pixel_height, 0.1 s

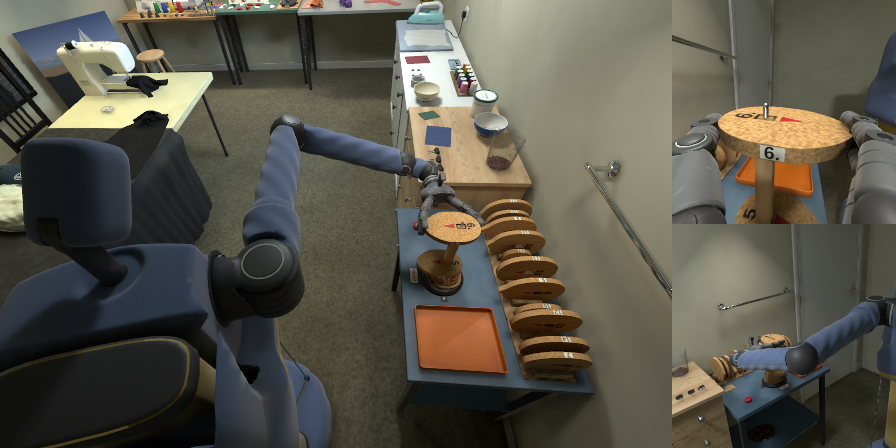R 319 769 619, 9 -3 -100, -100 0 -9, 152, tips 0 -92 176, 15 86 179, -15 91 177. Base. Camera 1060, -4 77 64, 100 5 0

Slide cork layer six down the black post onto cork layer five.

R447231253501500500491t500519506i500495501m500479506 B500500500
